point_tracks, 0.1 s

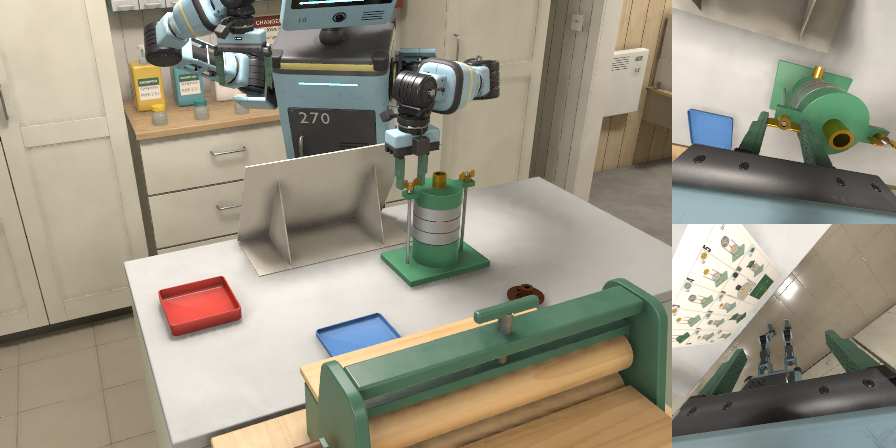R -226 -358 1600, 2 89 45, -98 -6 17, 110. L 166 -95 1432, 1 89 45, 91 -19 37, 43. Base. Camera 794, -2 -89 -45
0: (240.0, 29.9, 1.546)
1: (269.5, 80.1, 1.589)
2: (219.4, 78.8, 1.611)
10: (412.0, 128.8, 1.378)
11: (421.7, 178.1, 1.443)
12: (397.3, 182.9, 1.420)
base: (0.000, 0.000, 0.000)

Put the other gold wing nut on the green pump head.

0: (240.1, 29.9, 1.546)
1: (269.5, 80.0, 1.589)
2: (219.4, 78.8, 1.611)
10: (412.0, 131.2, 1.380)
11: (419.9, 180.7, 1.443)
12: (399.4, 184.7, 1.424)
